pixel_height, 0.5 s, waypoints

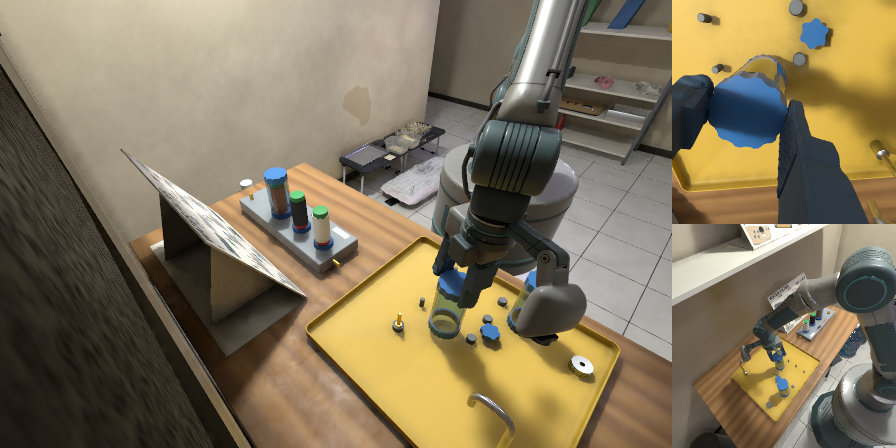R 190 434 331, -1 100 0, 34 0 -94, 55. Base. Camera 569, -3 64 77, 100 4 0

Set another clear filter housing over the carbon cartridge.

R420227219501440500490
